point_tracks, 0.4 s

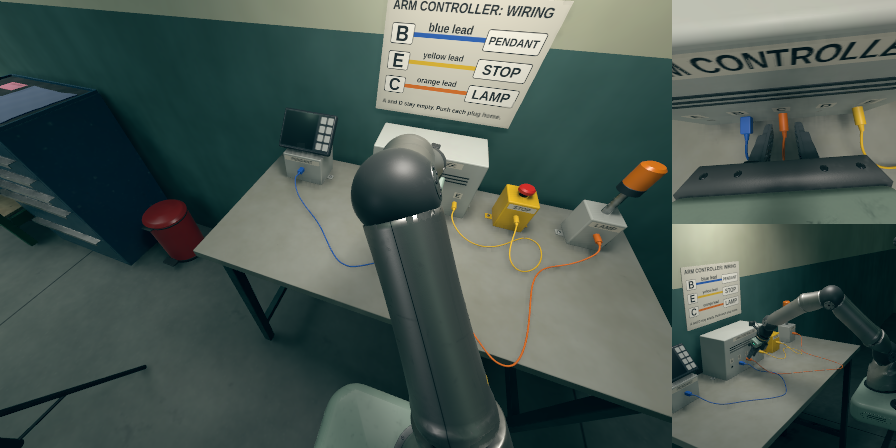R 259 -94 821, 19 21 96, 94 26 -24, 30. Base. Camera 629, 0 -68 -74
0: (421.6, 179.6, 0.706)
1: (408.6, 191.7, 0.827)
2: (424.5, 195.3, 0.815)
base: (0.000, 0.000, 0.000)

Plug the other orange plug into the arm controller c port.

0: (425.0, 171.1, 0.626)
1: (410.0, 185.8, 0.747)
2: (427.7, 189.7, 0.736)
